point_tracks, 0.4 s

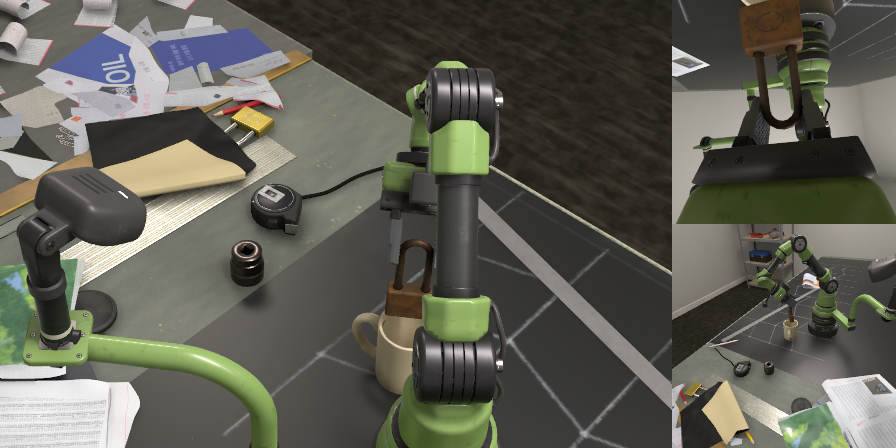R 92 37 1283, -11 99 -5, 99 11 -4, 39. Camera 1145, 4 -72 -70
0: (426.4, 151.8, 1.289)
1: (389.5, 252.6, 1.284)
2: (441.2, 258.3, 1.282)

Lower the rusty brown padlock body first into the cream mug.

0: (430.9, 152.3, 1.288)
1: (398.8, 253.9, 1.283)
2: (442.3, 258.4, 1.281)
